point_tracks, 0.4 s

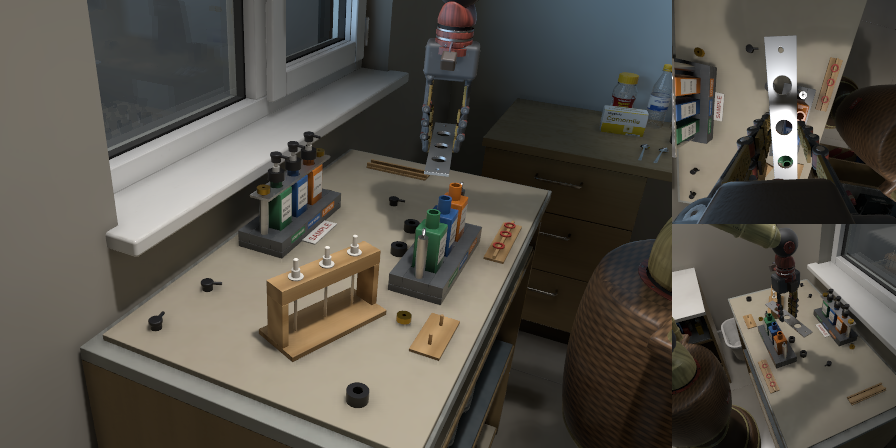R 198 -158 1202, -3 88 47, 98 12 -16, 41. Base. Camera 655, 3 -88 -47
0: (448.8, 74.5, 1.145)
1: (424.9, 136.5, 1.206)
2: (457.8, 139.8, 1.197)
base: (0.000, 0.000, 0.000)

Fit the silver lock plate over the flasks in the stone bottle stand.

0: (456.4, 98.8, 1.096)
1: (435.0, 161.7, 1.160)
2: (462.3, 167.1, 1.142)
